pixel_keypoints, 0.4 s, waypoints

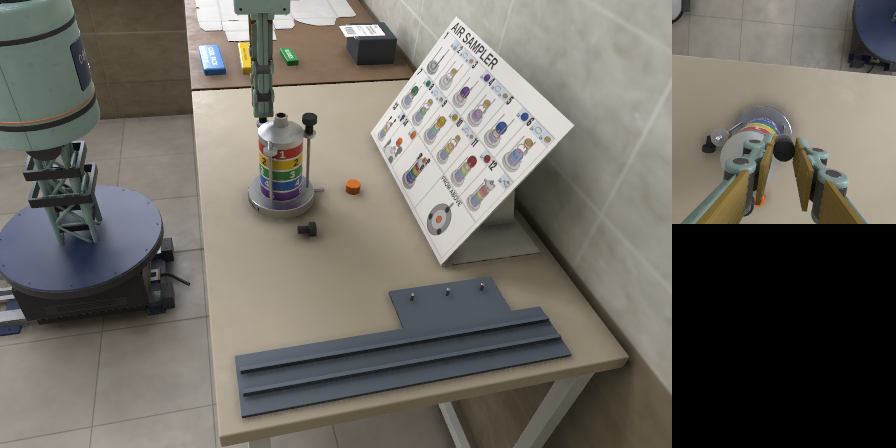R -127 -215 898, -7 75 66, -19 -66 72, 25. Base. Camera 632, 7 -75 -66

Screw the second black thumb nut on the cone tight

R424209500419319503432305497 B500500500
